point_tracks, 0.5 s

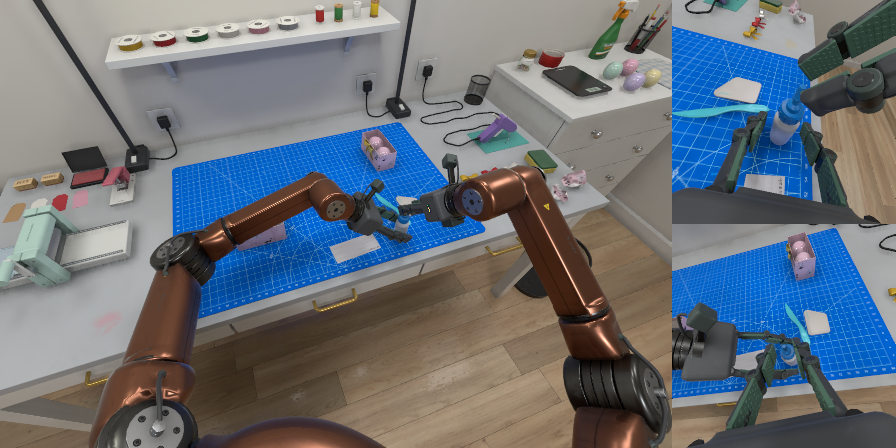R 192 -43 777, -26 2 96, 91 -32 26, 30. L 180 10 864, 74 24 63, 27 76 -59, 60. Camera 1489, 0 -62 -79
0: (438.2, 202.1, 0.661)
1: (402.0, 209.4, 0.770)
2: (418.8, 203.3, 0.783)
10: (370.4, 215.9, 0.788)
11: (404.1, 237.6, 0.840)
12: (393.0, 216.0, 0.888)

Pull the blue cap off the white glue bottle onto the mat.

0: (434.7, 202.8, 0.674)
1: (399.6, 209.7, 0.783)
2: (416.2, 203.8, 0.796)
10: (371.8, 216.6, 0.792)
11: (405.3, 238.0, 0.844)
12: (394.2, 216.4, 0.892)
